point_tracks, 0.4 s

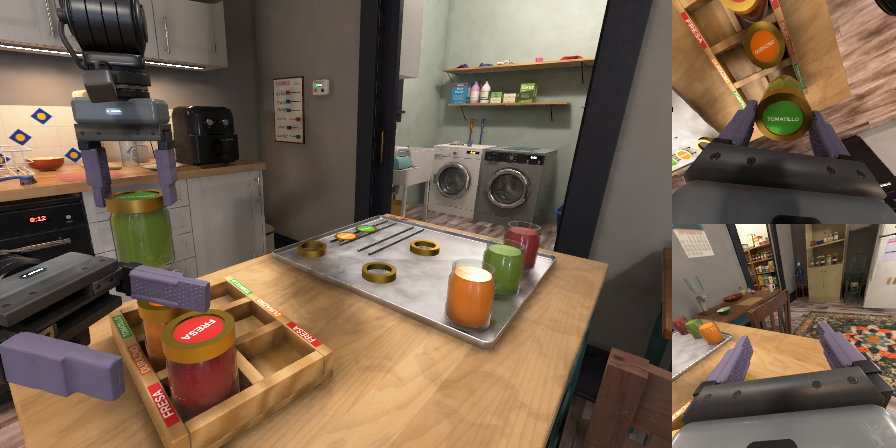R -137 80 266, 98 16 -14, -18 29 -94, 94. L -267 -38 463, -1 95 30, -99 3 -15, 72. Base. Camera 330, 1 -95 -30
0: (24.3, 297.0, 0.283)
1: (197.7, 291.8, 0.319)
2: (94.6, 379.5, 0.212)
10: (120.8, 100.0, 0.427)
11: (98.7, 195.5, 0.456)
12: (172.2, 194.1, 0.470)
base: (0.000, 0.000, 0.000)

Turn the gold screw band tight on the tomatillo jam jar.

0: (24.0, 296.9, 0.282)
1: (197.5, 291.7, 0.319)
2: (94.2, 379.4, 0.212)
10: (121.8, 105.2, 0.431)
11: (104.6, 199.5, 0.461)
12: (168.2, 198.3, 0.472)
